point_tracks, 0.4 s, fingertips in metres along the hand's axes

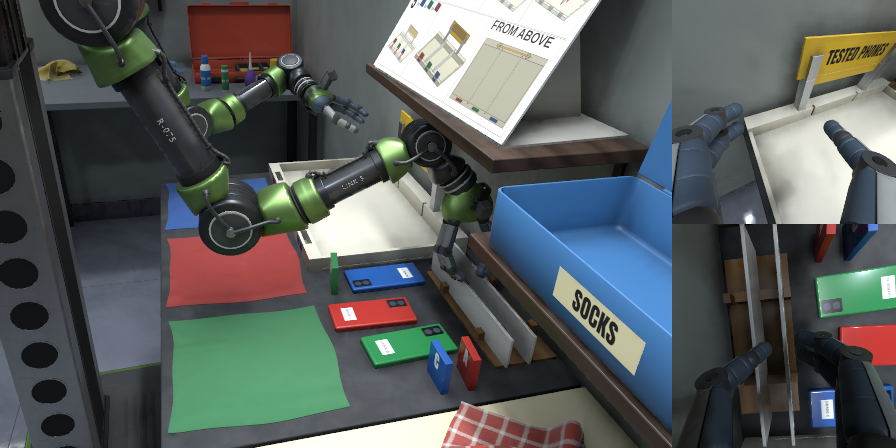R 230 80 1007, 6 99 14, -97 9 -24, 26, tips 0 -22 146, 12 21 146, -12 21 147. L 55 -267 1522, 86 51 4, -22 45 -86, 89, tips 0 54 146, 12 -52 147, -12 -52 147. Base. Camera 625, 3 -88 -47
0: (465.7, 200.3, 0.990)
1: (480.0, 267.7, 1.013)
2: (455.6, 270.7, 1.002)
3 thumb: (0.000, -0.022, 0.146)
4 index: (0.012, 0.021, 0.146)
5 middle: (-0.012, 0.021, 0.147)
10: (316.4, 97.3, 1.516)
11: (352.0, 127.4, 1.475)
12: (359.9, 114.9, 1.569)
13 thumb: (0.000, 0.054, 0.146)
14 index: (0.012, -0.052, 0.147)
15 middle: (-0.012, -0.052, 0.147)
base: (0.000, 0.000, 0.000)

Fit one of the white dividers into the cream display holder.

0: (466.1, 207.4, 0.992)
1: (480.0, 274.6, 1.014)
2: (456.4, 277.6, 1.003)
3 thumb: (0.000, -0.022, 0.145)
5 middle: (-0.012, 0.020, 0.147)
10: (316.4, 97.3, 1.516)
11: (351.9, 127.5, 1.474)
12: (359.9, 115.0, 1.569)
14 index: (0.012, -0.053, 0.147)
